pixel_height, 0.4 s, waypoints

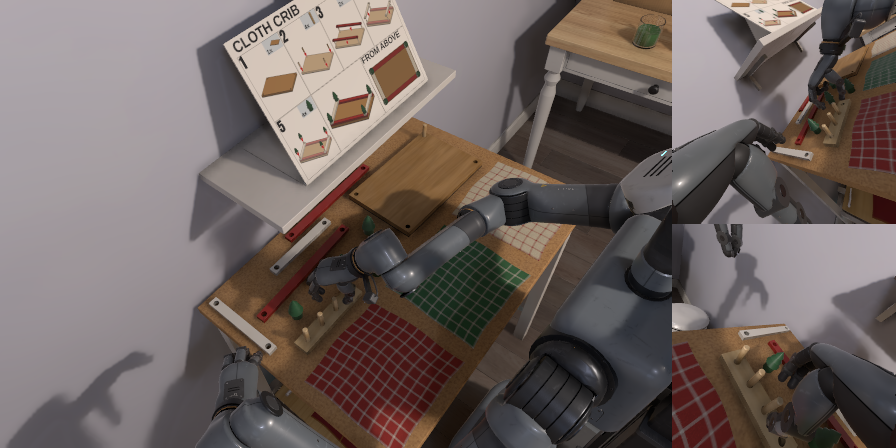R -96 981 591, -5 100 1, -97 -5 25, 44, tips 17 17 123, 26 77 124, 6 77 124, -13 40 67. L -235 911 359, -3 97 26, 17 26 -95, 96, tips 17 13 122, 29 -106 123, 6 -107 125, -18 -107 121. Base. Camera 1058, -7 77 63, 100 9 0

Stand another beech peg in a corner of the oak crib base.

R333303041t500499500i500500500m500499500r500500500 L255386147 B500500500
